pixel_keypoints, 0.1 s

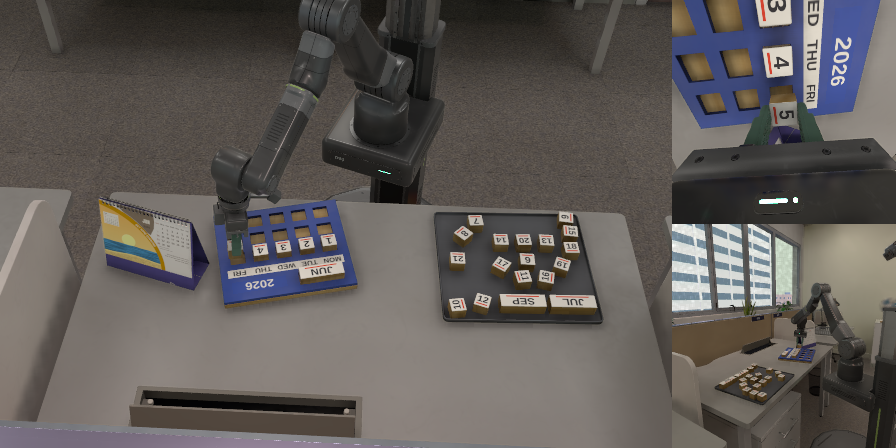R -225 46 1794, -7 72 69, 20 69 -70, 32. Base. Camera 1448, 1 -66 -75

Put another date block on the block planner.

R400473502400522500402541504 B500500500
